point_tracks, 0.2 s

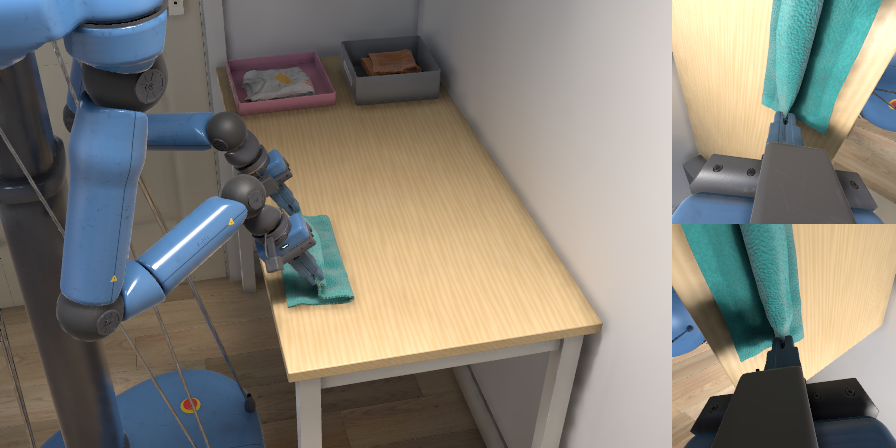R -40 92 1610, 52 62 59, 83 -53 -17, 4. L -91 -36 1782, 52 62 59, -83 53 17, 5. Base. Camera 1093, 0 -80 -60
0: (276.8, 233.1, 1.539)
1: (307.7, 276.5, 1.612)
2: (318.7, 269.6, 1.607)
10: (256.9, 166.4, 1.711)
11: (285.6, 208.4, 1.784)
12: (295.5, 202.0, 1.780)
base: (0.000, 0.000, 0.000)

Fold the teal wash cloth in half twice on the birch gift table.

0: (267.8, 241.4, 1.545)
1: (301.2, 282.9, 1.618)
2: (312.2, 275.4, 1.613)
10: (249.6, 173.9, 1.718)
11: (280.5, 214.3, 1.791)
12: (290.4, 207.3, 1.786)
